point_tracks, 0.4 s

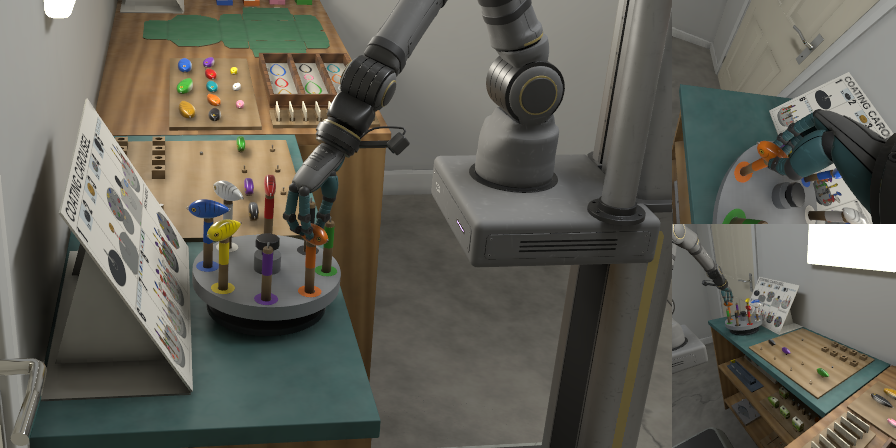R -34 6 1441, -4 91 41, -74 25 -62, 10, tips 12 26 104, 20 49 106, 4 49 104. Base. Camera 785, 5 -90 -43
0: (314.0, 146.3, 1.391)
1: (319.0, 224.5, 1.450)
2: (302.5, 230.0, 1.431)
3: (0.012, 0.026, 0.104)
4: (0.020, 0.049, 0.106)
5: (0.004, 0.049, 0.104)
base: (0.000, 0.000, 0.000)

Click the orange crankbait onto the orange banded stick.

0: (313.3, 143.8, 1.391)
1: (316.4, 222.7, 1.448)
2: (305.5, 226.4, 1.436)
3: (0.012, 0.028, 0.103)
4: (0.020, 0.048, 0.106)
